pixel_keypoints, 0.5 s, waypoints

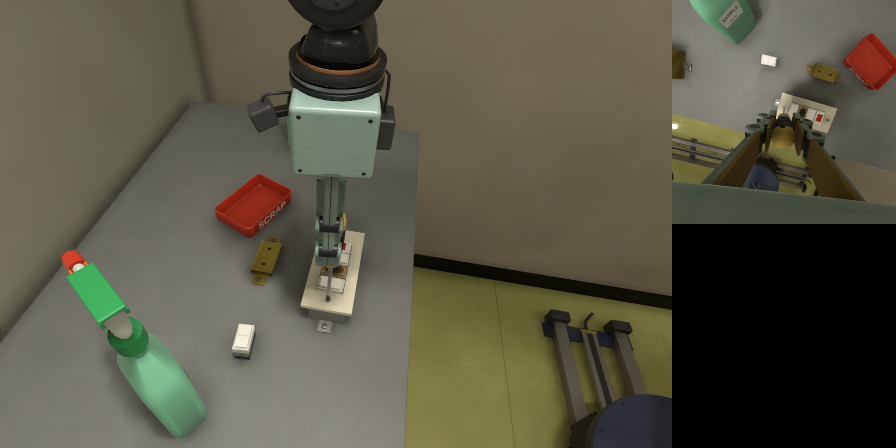R -10 23 550, -5 68 73, 3 -73 68, 31. Base. Camera 631, 5 -67 -74

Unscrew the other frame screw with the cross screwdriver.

R497429501497535524488520480
